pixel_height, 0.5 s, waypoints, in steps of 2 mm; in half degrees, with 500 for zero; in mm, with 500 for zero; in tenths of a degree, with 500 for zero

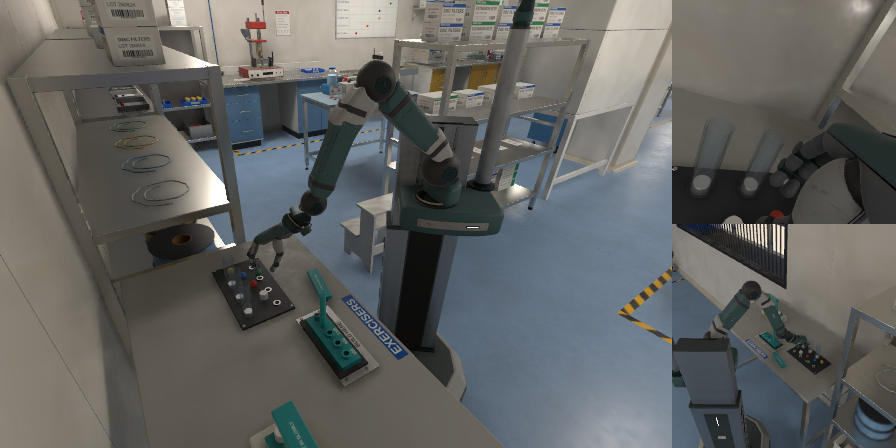R -200 632 807, -15 94 -30, -99 -15 3, 29, tips 15 25 124, 23 69 125, 6 69 125. Base. Camera 1587, 1 52 86, 100 -1 0

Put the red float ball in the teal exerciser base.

R254273451498511497499t500500500i500500500m500499500 B500500500
